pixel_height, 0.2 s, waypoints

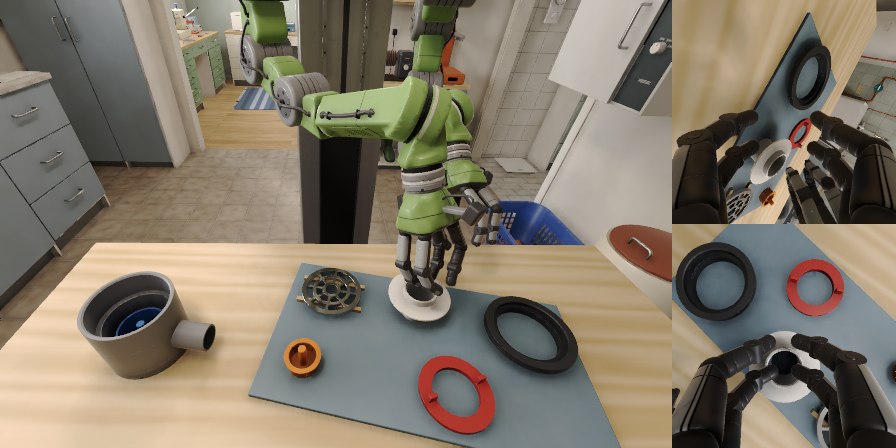R 168 361 328, 23 92 -33, -82 0 -58, 15, tips 18 -15 146, 18 15 147, -18 15 147, -18 -15 147. L 259 366 431, 12 69 -72, 36 -70 -61, 52, tips 19 34 146, 18 -34 146, -18 -35 146, -18 34 146. Base. Camera 468, 2 61 79, 100 -3 0

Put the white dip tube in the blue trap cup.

R430286087500500500501i500501500m500500499r500500500 L467239102500500500501t500500500i500500500m500500500r500501500 B500500500
